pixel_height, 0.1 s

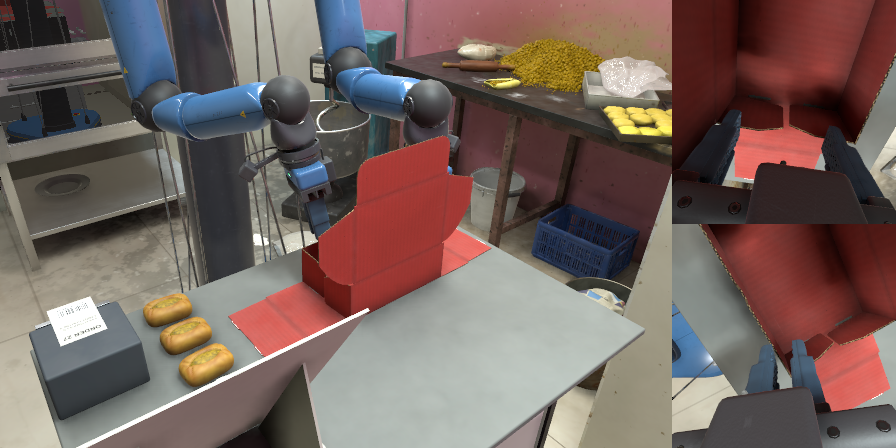R -27 466 792, 22 97 -5, 33 -12 -94, 17. L 148 490 845, 0 100 0, -59 0 81, 80. Base. Camera 604, 0 50 87, 100 0 0

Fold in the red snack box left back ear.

R306237135504526505499 L416225109502500501503 B500500500
